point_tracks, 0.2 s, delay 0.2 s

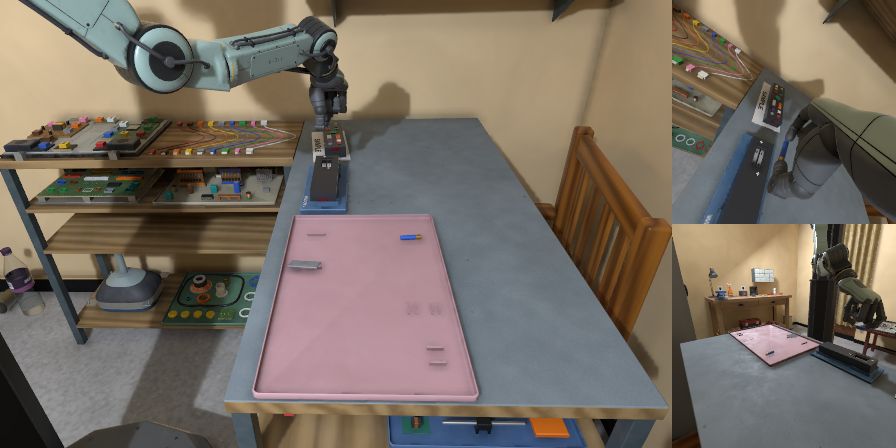R -26 -244 1165, 4 85 53, 21 -52 83, 23, tips 22 27 129, 22 85 131, 8 53 80, -13 49 71. Camera 1359, -3 -85 -52
0: (322.3, 77.1, 1.102)
1: (322.8, 128.7, 1.147)
2: (326.7, 122.8, 1.183)
3: (0.022, 0.027, 0.129)
4: (0.022, 0.085, 0.131)
5: (0.008, 0.053, 0.080)
6: (-0.013, 0.049, 0.071)

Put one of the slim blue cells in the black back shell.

0: (324.9, 74.7, 1.120)
1: (326.4, 124.4, 1.173)
2: (327.1, 120.5, 1.196)
3: (0.022, 0.031, 0.128)
4: (0.022, 0.082, 0.130)
